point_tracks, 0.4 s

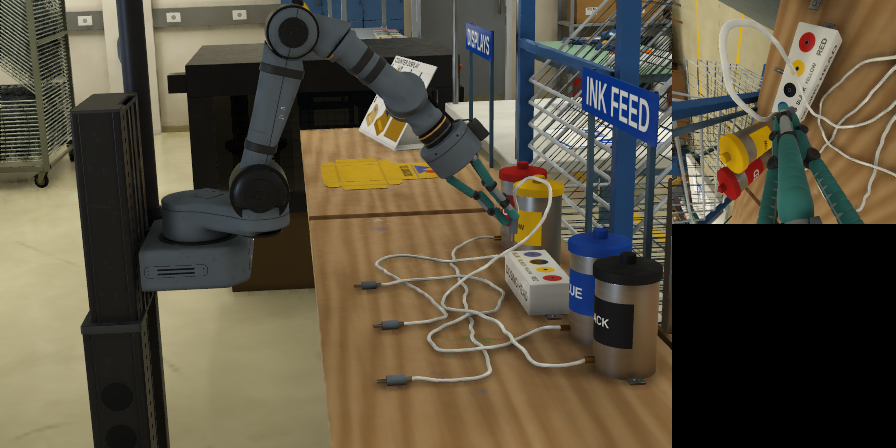R 321 -18 1929, 67 71 23, -32 55 -77, 11. Base. Camera 636, -3 -97 -25
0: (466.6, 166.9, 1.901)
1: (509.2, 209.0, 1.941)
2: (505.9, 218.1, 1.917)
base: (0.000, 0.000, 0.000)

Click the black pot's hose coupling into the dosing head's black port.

0: (488.1, 180.1, 1.893)
1: (532.3, 221.3, 1.927)
2: (530.5, 227.6, 1.912)
